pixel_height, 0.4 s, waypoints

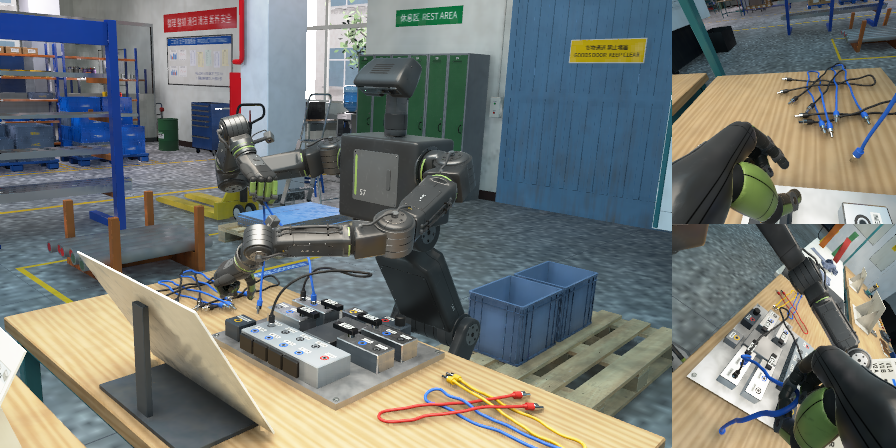R -176 321 1550, 1 100 0, 70 0 -71, 0, tips 16 40 106, 19 49 108, 6 45 63, -10 43 56, -22 42 51. L -213 505 1407, 18 88 44, 93 -1 -36, 15, tips 15 -26 124, 15 -68 126, 7 -44 74, -10 -40 66, -22 -39 60. Base. Camera 612, 1 23 97, 100 -3 0

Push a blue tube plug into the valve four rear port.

R263206292t502505497i502493495m500499501r500500500l501500500 L245294078490525500501t500501500i500500500m500500500r500500500l500500499 B500500500
